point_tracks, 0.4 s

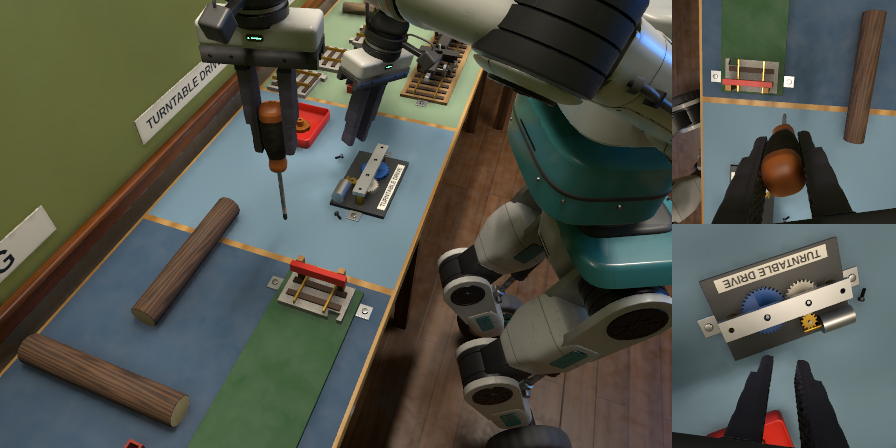R 35 -164 929, -23 70 68, -72 35 -60, 22. L -77 -106 647, 2 68 73, -99 -11 12, 29. Base. Camera 1455, -2 -68 -73
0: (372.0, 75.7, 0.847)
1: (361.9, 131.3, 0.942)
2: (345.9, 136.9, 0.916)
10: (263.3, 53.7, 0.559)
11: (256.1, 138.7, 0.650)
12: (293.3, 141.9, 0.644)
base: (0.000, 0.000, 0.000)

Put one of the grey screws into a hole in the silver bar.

0: (370.6, 72.4, 0.872)
1: (346.3, 123.2, 0.964)
2: (342.9, 133.8, 0.932)
10: (263.4, 53.3, 0.559)
11: (267.1, 139.4, 0.648)
12: (282.3, 140.7, 0.646)
base: (0.000, 0.000, 0.001)
